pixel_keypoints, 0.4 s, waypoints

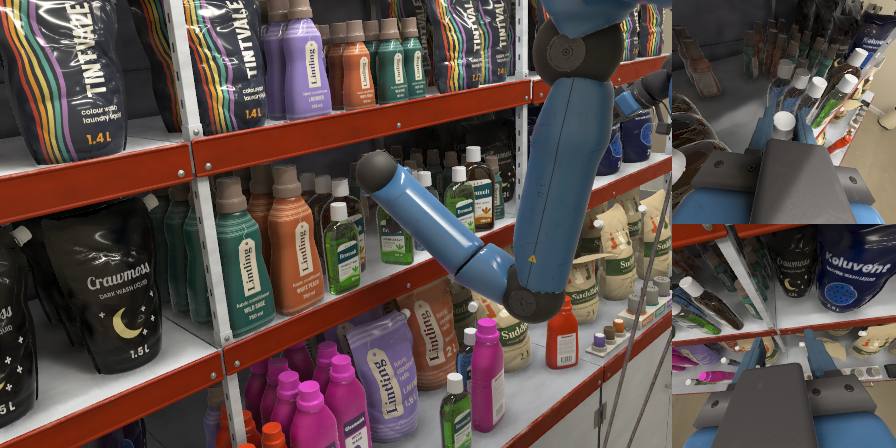R 599 -218 1417, -50 46 73, 71 -26 65, 57. L 118 -75 1267, 21 6 98, 98 -3 -21, 30. Base. Camera 810, -8 -96 -28

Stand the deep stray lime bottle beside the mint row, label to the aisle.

R799312500748363500762355500 L548426497565437499545438497 B501500500
